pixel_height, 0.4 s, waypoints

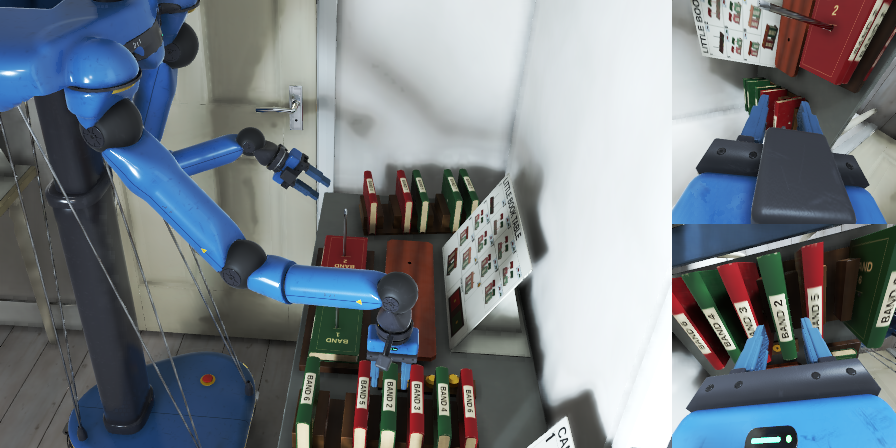R 123 1040 975, 0 100 0, -100 0 9, 47. L -27 992 1614, 81 58 -7, -58 81 5, 43. Base. Camera 1209, 1 57 82, 100 -2 0

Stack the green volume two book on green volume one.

R389398112500500499501 L319187217500500500500 B500500500
